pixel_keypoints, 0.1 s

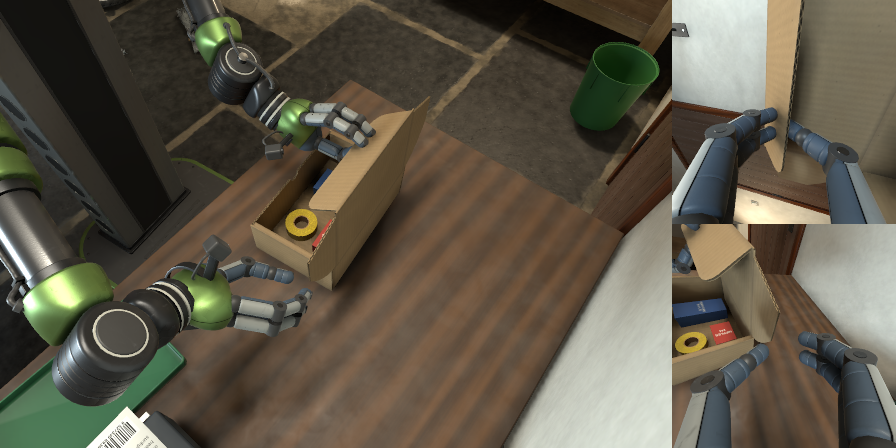R -59 84 622, 84 1 55, 46 54 -71, 32, tips 0 -25 146, 12 24 146, -12 24 146. L 39 -120 724, 83 33 -44, 18 60 78, 5, tips 0 7 143, 12 -15 148, -12 -15 147. Base. Camera 745, 1 -52 -86

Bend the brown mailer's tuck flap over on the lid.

R361607500447580498461615503t500500500i500500500m500500500 L458344499523381500521366505t500501500i500503499m500501499 B500500500
